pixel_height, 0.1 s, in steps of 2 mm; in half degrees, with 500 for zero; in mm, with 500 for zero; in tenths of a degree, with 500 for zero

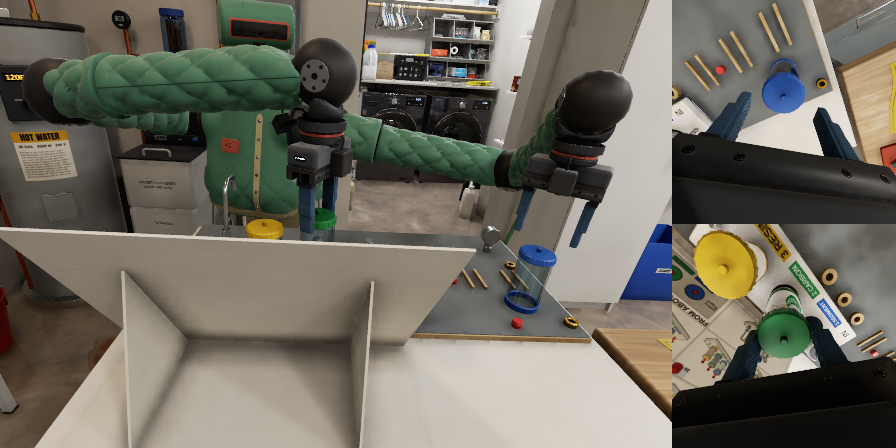R -14 232 512, 0 100 0, 46 0 89, 56. L 374 246 538, 0 100 0, 78 0 -62, 74. Base. Camera 1314, 3 43 90, 100 -6 0

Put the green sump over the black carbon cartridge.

R317223535500500500490 L546230534 B500500500
